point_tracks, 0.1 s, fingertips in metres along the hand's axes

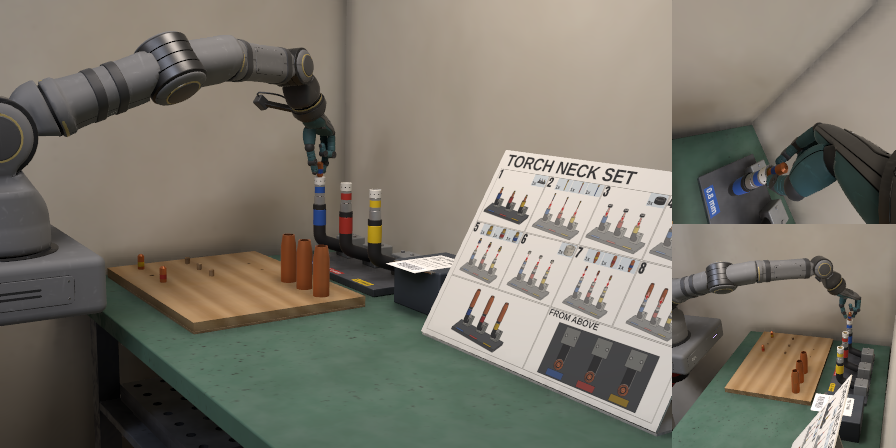R -31 -107 1696, -1 98 18, 56 -14 82, 8, tips 13 25 104, 14 53 106, 6 38 58. Base. Camera 396, 1 -98 -18
0: (318.9, 102.9, 1.675)
1: (314.2, 167.4, 1.685)
2: (322.7, 166.1, 1.707)
3 thumb: (0.013, 0.025, 0.104)
4 index: (0.014, 0.053, 0.106)
5 middle: (0.006, 0.038, 0.058)
base: (0.000, 0.000, 0.000)

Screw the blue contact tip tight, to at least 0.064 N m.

0: (318.8, 102.8, 1.675)
1: (314.8, 167.2, 1.687)
2: (322.0, 166.1, 1.706)
3 thumb: (0.003, 0.029, 0.104)
4 index: (0.024, 0.049, 0.106)
5 middle: (0.006, 0.038, 0.057)
